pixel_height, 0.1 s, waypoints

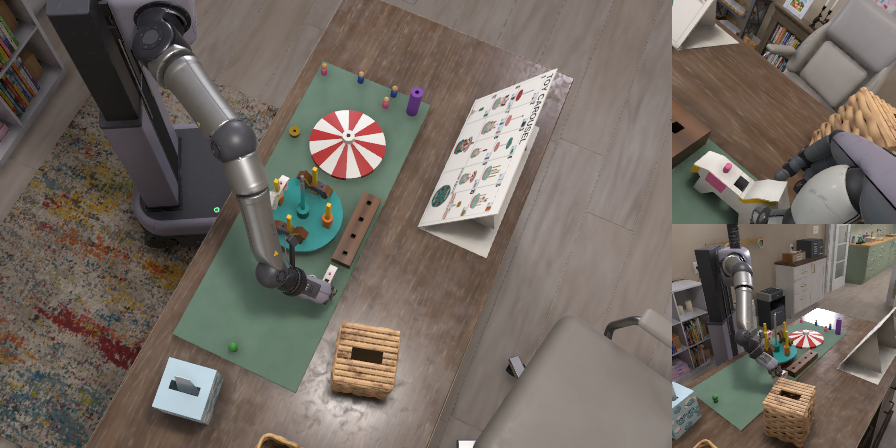R 26 1594 439, 11 97 23, 91 0 -41, 15, tips 13 19 104, 12 58 105, 5 37 62, -8 34 56. Base. Camera 1671, 3 93 35, 100 -4 0

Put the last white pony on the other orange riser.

R321288073501501500496t500503500i500496500m500500500r500500499 B500500500
